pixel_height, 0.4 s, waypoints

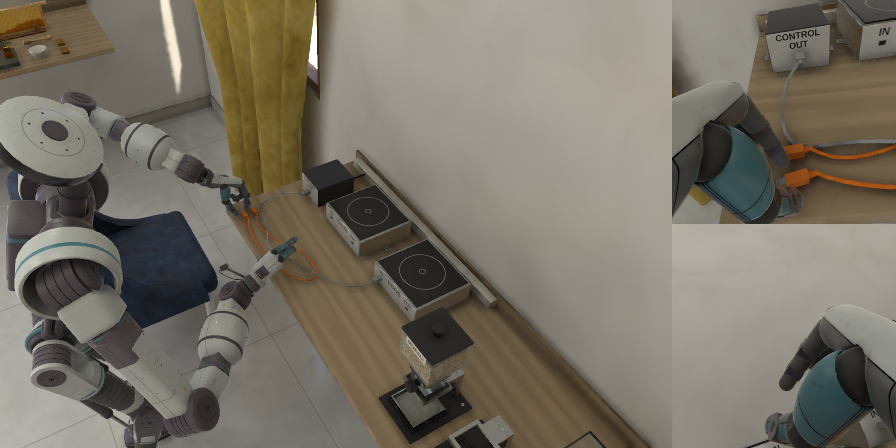R -149 1445 1385, 57 5 82, 54 -78 -32, 16, tips 22 33 153, 23 83 155, 8 54 93. L -352 1521 1640, 27 93 -26, -72 1 -70, 13, tips 21 -35 153, 23 -82 155, 9 -54 93. Base. Camera 1561, 0 70 72, 100 0 0

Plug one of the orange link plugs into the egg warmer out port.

R289243116t500500500i500500500m500500500 L242211022500508500501t500500500i499500499m500500500 B500500500
